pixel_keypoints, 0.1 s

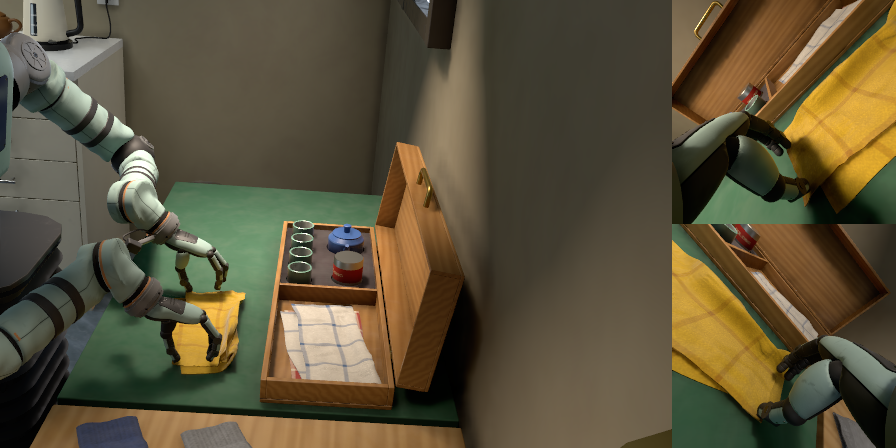R -227 206 1189, 10 91 41, 99 -12 3, 41, tips 13 12 105, 18 66 106, 3 66 106. L -248 114 1397, 10 91 41, -99 12 -4, 40, tips 13 -13 104, 18 -66 105, 3 -66 105. Base. Camera 1483, 8 -91 -40

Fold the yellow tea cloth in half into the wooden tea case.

R343596501336698501377690501t500499500i500500500m500500501 L356505501t500500500i500500500m500500500 B500500500
